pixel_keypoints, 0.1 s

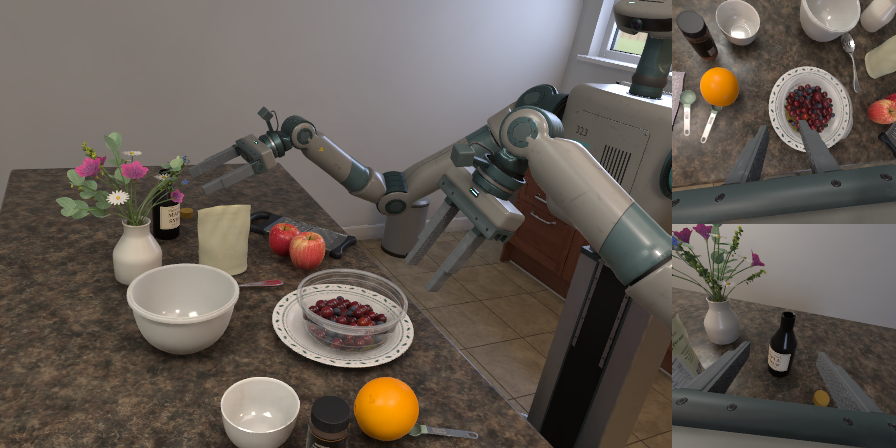R -309 -102 1264, -85 46 -25, -46 -41 79, 105. L 138 73 860, -50 76 42, -44 -64 63, 48. Camera 588, 11 -91 -41

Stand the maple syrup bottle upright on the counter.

R416392499377439499363412499 L633481500575546500599591500
